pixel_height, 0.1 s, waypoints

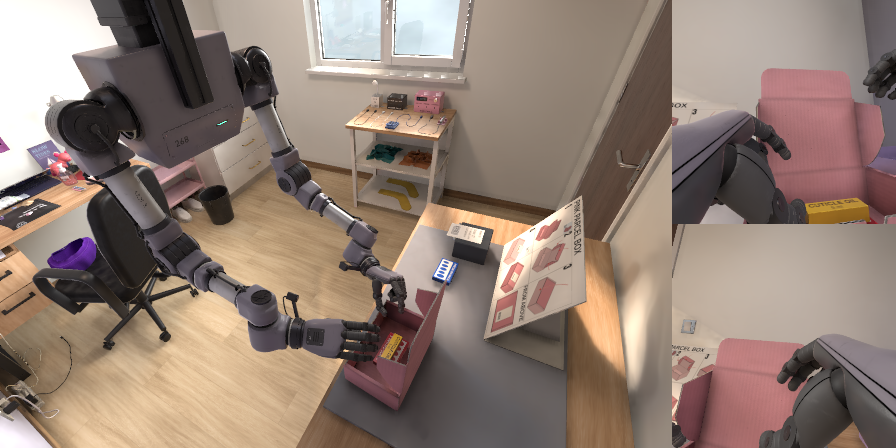R 11 652 403, 81 56 20, 58 -66 -48, 54, tips 15 12 124, 24 81 125, 5 82 126, -14 82 122, -35 82 110. L 94 755 531, 12 54 -83, -71 63 30, 29, tips 16 -18 122, 24 -81 126, 5 -44 74, -11 -40 66, -27 -38 59. Base. Camera 865, -5 63 77, 100 8 0

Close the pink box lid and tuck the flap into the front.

R366327244498501498501t500501499i500499500m500500500r500500500l500499500 L390310102500501498515t488515498i499500500m500500500r500500499l500500499 B500500500
